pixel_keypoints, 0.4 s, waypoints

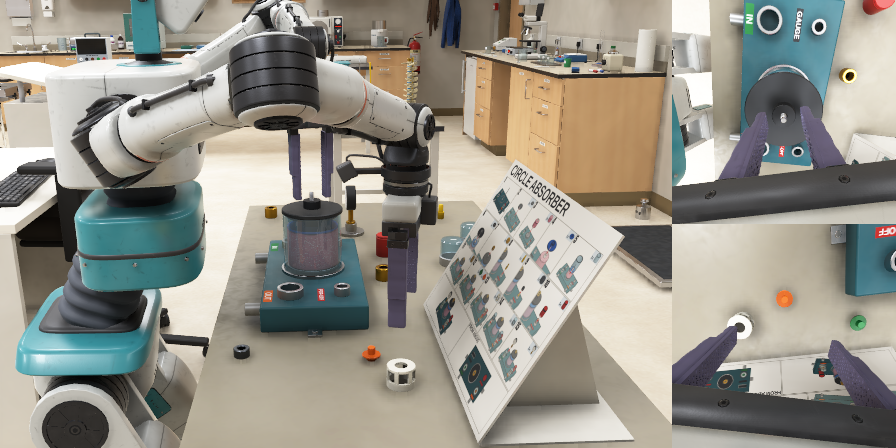R 99 113 1034, 1 96 29, 22 -28 93, 120. L -44 -60 1277, 1 96 29, 95 -10 28, 43. Base. Camera 506, -1 -96 -29

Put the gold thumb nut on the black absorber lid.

R567496500 L488326529506419533473425523 B500500500
